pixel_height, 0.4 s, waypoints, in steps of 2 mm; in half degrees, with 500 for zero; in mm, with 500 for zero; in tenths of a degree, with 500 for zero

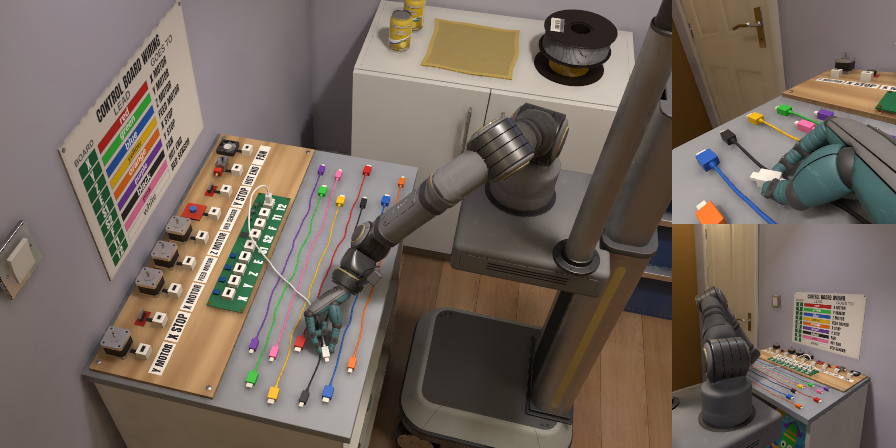R -20 1088 686, 9 64 -76, -99 0 -12, 1, tips 13 30 105, 13 50 106, 6 37 57. Base. Camera 1960, 0 74 68, 100 0 0

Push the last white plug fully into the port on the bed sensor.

R320325462509494507499t501513496i503486495m500500497 B500500500
